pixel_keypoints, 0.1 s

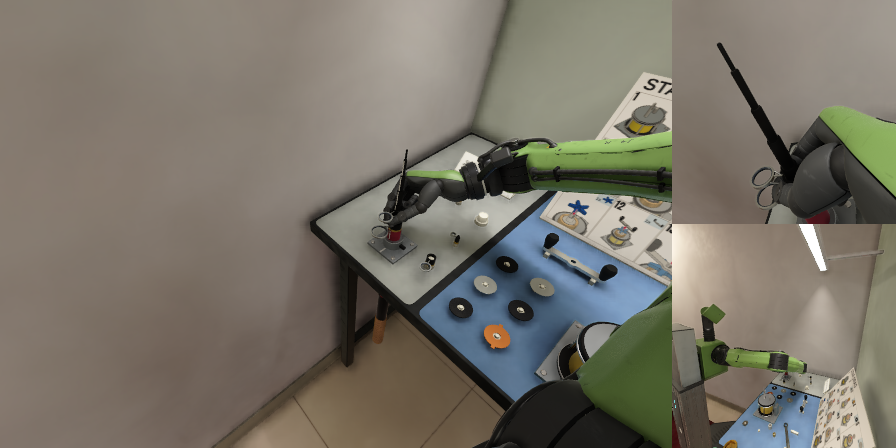R 100 -7 582, -65 76 2, -62 -54 57, 0, tips 16 45 122, 17 53 124, 7 45 63, -10 43 55. Base. Head -27 44. Camera 486, -2 -71 -70

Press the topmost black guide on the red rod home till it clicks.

R600421509560500510552491510t505526485i506472484m500500501r500499500 B500500500
